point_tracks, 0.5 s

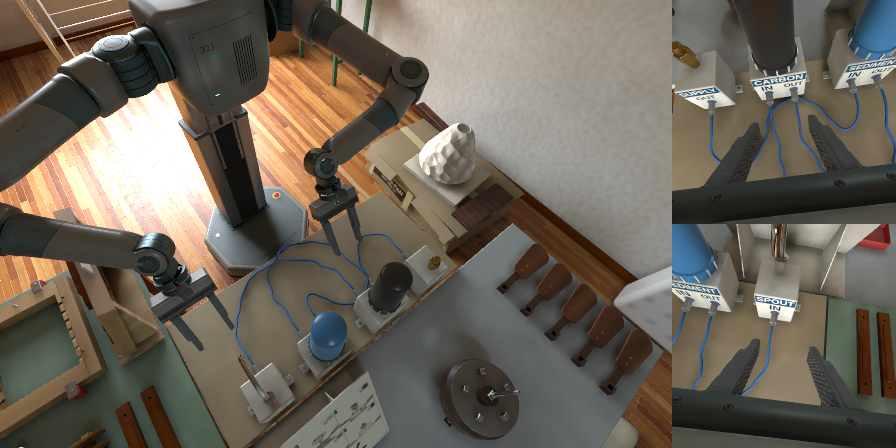R -298 270 789, 29 81 52, -78 51 -37, 70. L 34 58 941, 28 81 51, -79 50 -36, 70. Base. Camera 1017, 6 -52 -85
0: (188.0, 299.5, 0.727)
1: (230.0, 321.6, 0.805)
2: (196.3, 344.9, 0.772)
10: (335.2, 208.5, 0.881)
11: (334.5, 250.9, 0.925)
12: (358.4, 235.0, 0.958)
base: (0.000, 0.000, 0.000)

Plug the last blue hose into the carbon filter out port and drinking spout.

done
